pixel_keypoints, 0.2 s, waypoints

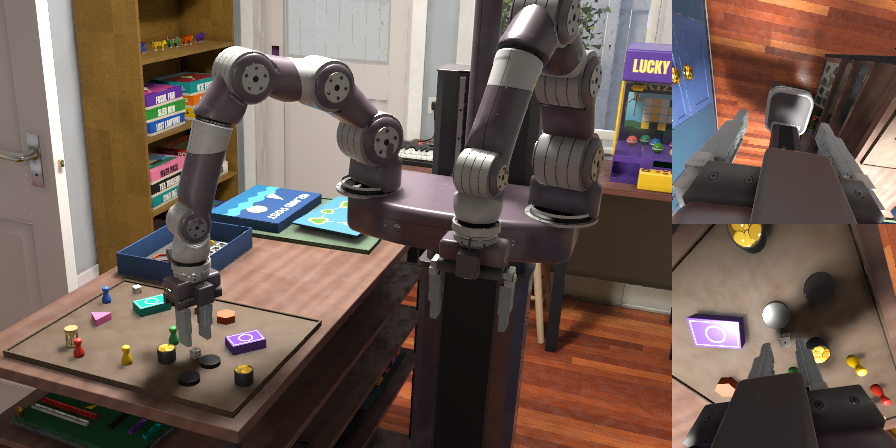R -261 206 1425, -1 94 35, -73 23 -65, 32. L 202 137 1168, -1 94 34, -92 -15 36, 94. Base. Camera 738, 2 -94 -34

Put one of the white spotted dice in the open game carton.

R356589505371670505348683505 L637524500595623500668644500 B500500500
